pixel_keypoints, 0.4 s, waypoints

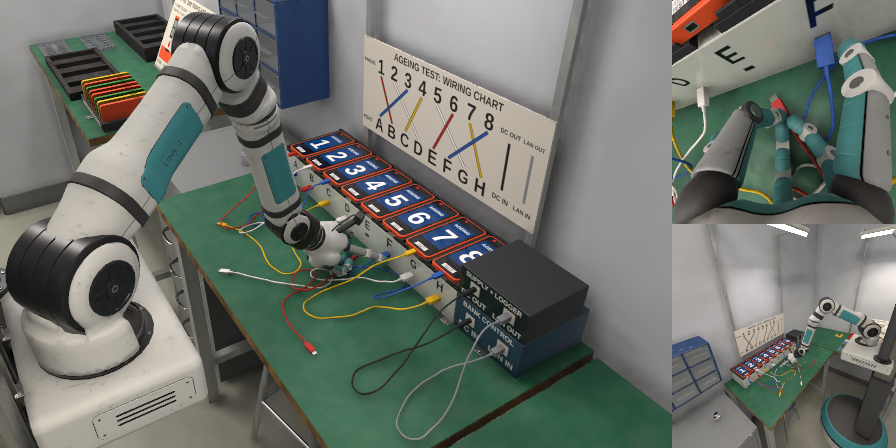R 25 76 1383, 47 32 82, -45 89 -8, 3, tips 0 -9 144, 89 -29 145, 9 7 144, -7 6 143, -89 -29 145. Base. Camera 861, -1 -82 -57

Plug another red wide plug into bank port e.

R484526501511544501509554501t500501500i501500500m497501500r502501500l500500500 B500500500
